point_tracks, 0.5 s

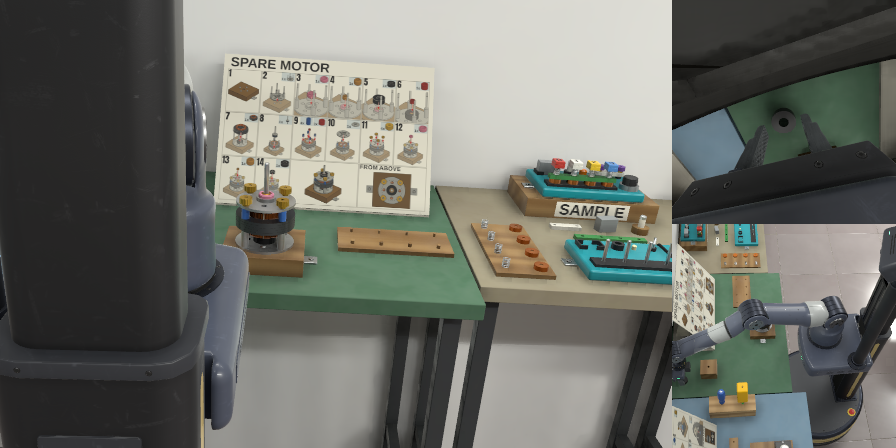R -383 -135 1426, -7 92 39, 100 6 4, 49. Base. Camera 491, 7 -92 -38
0: (149.7, 101.9, 1.380)
1: (135.2, 157.6, 1.425)
2: (168.5, 159.6, 1.428)
base: (0.000, 0.000, 0.000)

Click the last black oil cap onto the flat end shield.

0: (150.1, 112.2, 1.387)
1: (135.6, 167.3, 1.432)
2: (168.7, 169.4, 1.435)
